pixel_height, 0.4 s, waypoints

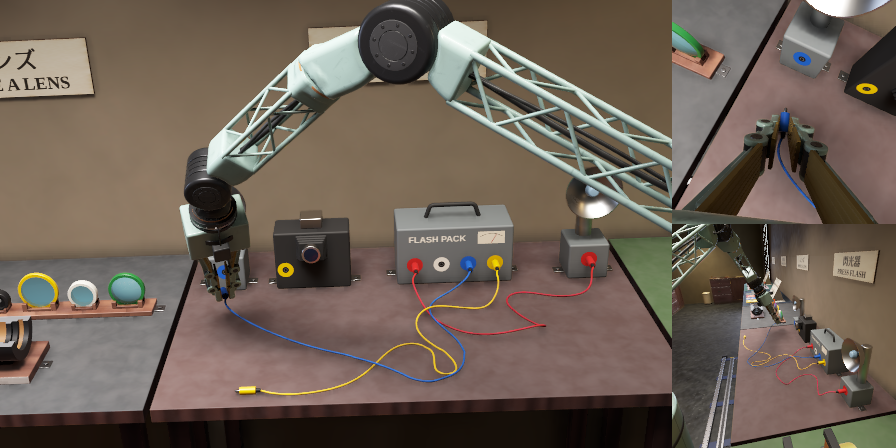R -275 874 1610, -6 90 44, 96 -7 27, 14. Camera 962, -2 42 91, 100 4 0

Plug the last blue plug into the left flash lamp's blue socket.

R219281073502530506495
